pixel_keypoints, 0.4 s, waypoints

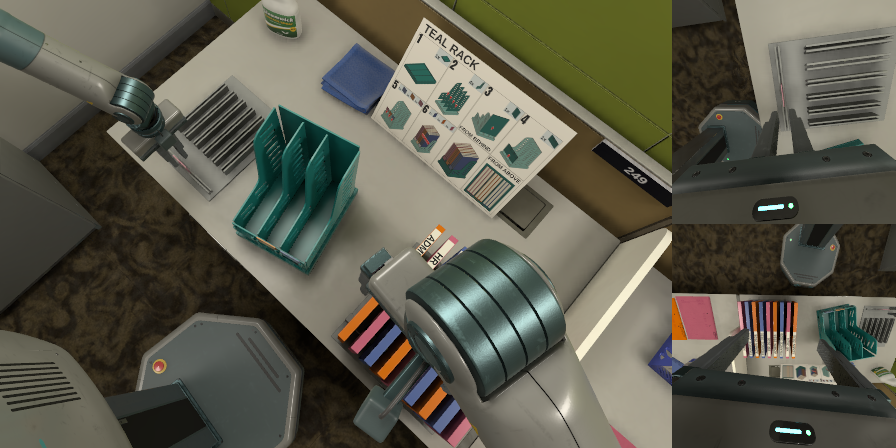R 85 123 517, 0 27 96, -63 -74 21, 128. L -382 -161 1103, 1 27 96, 67 -72 19, 20. Camera 1139, 0 -27 -96

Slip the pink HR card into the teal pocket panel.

R595652500 L322367546346391541334407542
